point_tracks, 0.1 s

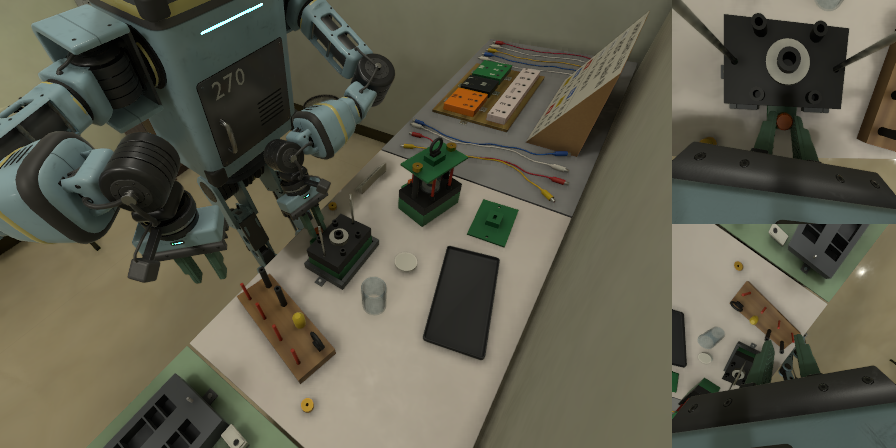R -203 77 562, 10 65 75, -99 17 -2, 29. L -47 14 885, 33 79 53, -72 57 -40, 21. Base. Camera 731, -10 -65 -75
0: (175.0, 222.0, 0.472)
1: (223.2, 268.7, 0.562)
2: (192.6, 274.0, 0.561)
10: (298.0, 188.5, 0.822)
11: (310.1, 233.1, 0.877)
12: (322.1, 223.7, 0.894)
base: (0.000, 0.000, 0.000)

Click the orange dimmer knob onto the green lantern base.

10: (299.2, 192.0, 0.831)
11: (314.4, 233.4, 0.891)
12: (320.3, 228.7, 0.899)
